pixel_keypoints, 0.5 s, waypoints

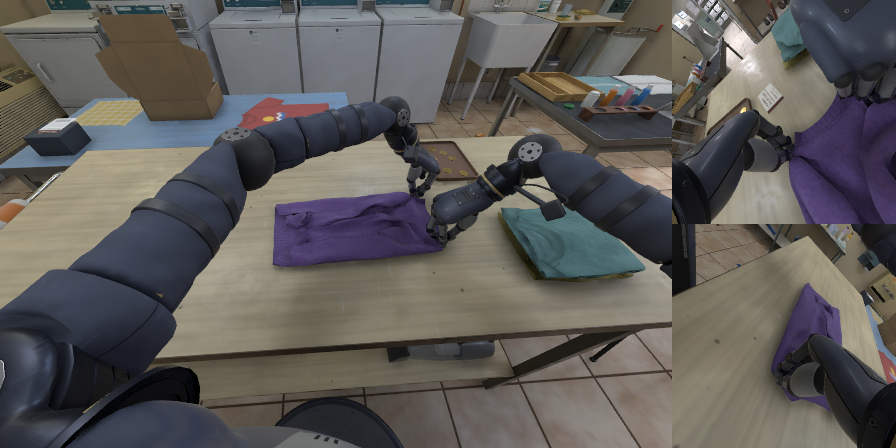R 237 36 554, 3 67 74, -100 9 -4, 0, tips 14 43 124, 23 48 125, 2 49 126, -10 41 58, -21 40 53. L 206 -82 658, -7 67 74, -99 2 -11, 0, tips 14 -44 124, 24 -52 126, 6 -49 125, -9 -41 58, -21 -40 52. Base. Head 18 48. Camera 1313, 0 -67 -74

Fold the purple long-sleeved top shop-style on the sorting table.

R631450468610514473601514470t503522491i497490497m503489494r499502498l500502498 L595382479573445479581445480t503479491i497512496m499508495r499499499l500498498 B500500500 E500500
